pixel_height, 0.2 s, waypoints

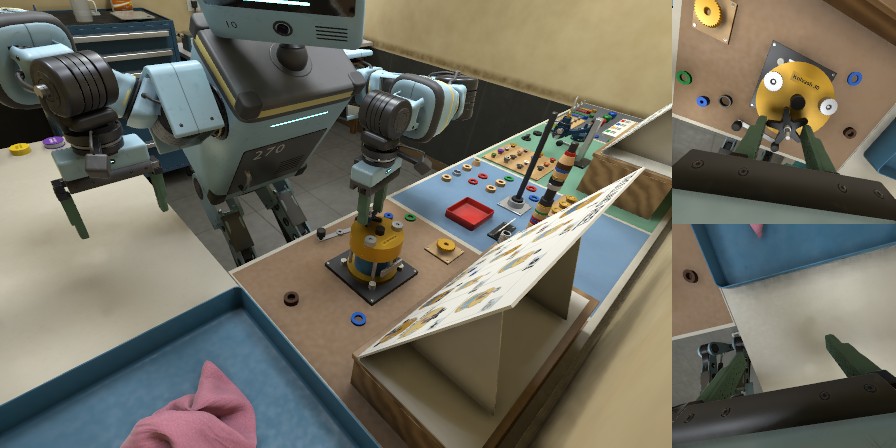R -319 367 474, 0 100 0, -75 0 -66, 110. L 99 434 615, 0 100 0, -61 0 -79, 48. Base. Camera 577, 4 61 79, 100 -6 0

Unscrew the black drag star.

R123215211 L369211143500445500490 B500500500
